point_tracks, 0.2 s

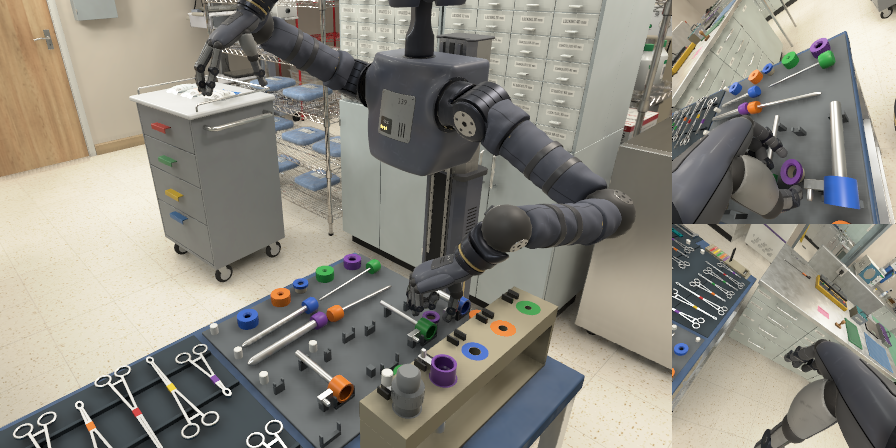R -197 -273 959, 3 89 46, -83 28 -49, 96, tips 15 -12 123, 21 106 124, 4 106 125, -13 107 122, -28 104 102. L 172 159 883, 3 89 46, 95 13 -29, 24, tips 15 -20 124, 15 -74 125, 6 -43 74, -10 -40 66, -21 -39 59. Base. Camera 590, -3 -89 -46
0: (226.6, 18.0, 0.903)
1: (261.2, 79.9, 0.987)
2: (206.5, 88.4, 0.931)
3: (0.015, -0.012, 0.123)
4: (0.021, 0.106, 0.124)
5: (0.004, 0.106, 0.125)
6: (-0.013, 0.107, 0.122)
7: (-0.028, 0.104, 0.102)
10: (434.7, 254.3, 0.827)
11: (442.5, 313.3, 0.876)
12: (417.9, 309.0, 0.889)
13: (0.015, -0.020, 0.124)
14: (0.015, -0.074, 0.125)
15: (0.006, -0.043, 0.074)
16: (-0.010, -0.040, 0.066)
17: (-0.021, -0.039, 0.059)
base: (0.000, 0.000, 0.000)

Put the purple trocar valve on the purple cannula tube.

0: (226.6, 17.9, 0.904)
1: (261.2, 79.9, 0.987)
2: (206.5, 88.4, 0.931)
10: (435.0, 256.8, 0.830)
11: (440.9, 315.2, 0.880)
12: (420.1, 311.5, 0.891)
13: (0.015, -0.025, 0.124)
14: (0.015, -0.069, 0.125)
base: (0.000, 0.000, -0.001)
